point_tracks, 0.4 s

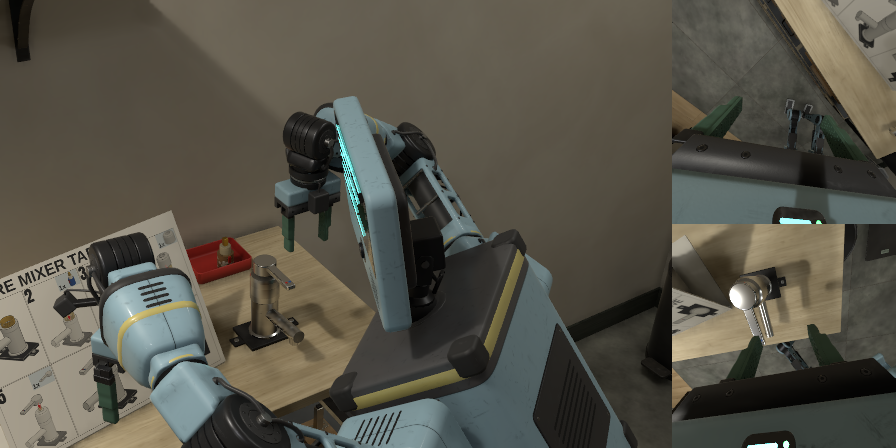R -54 27 1735, -4 85 52, 82 -27 51, 64. L -285 228 1335, -4 85 52, 33 -48 81, 110. Base. Camera 1157, 4 -85 -52
0: (307.2, 179.8, 1.672)
1: (285.9, 243.9, 1.713)
2: (324.3, 231.3, 1.756)
10: (126.2, 317.0, 1.273)
11: (154.8, 358.1, 1.388)
12: (107.9, 415.3, 1.282)
base: (0.000, 0.000, 0.000)

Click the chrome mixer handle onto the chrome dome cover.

done
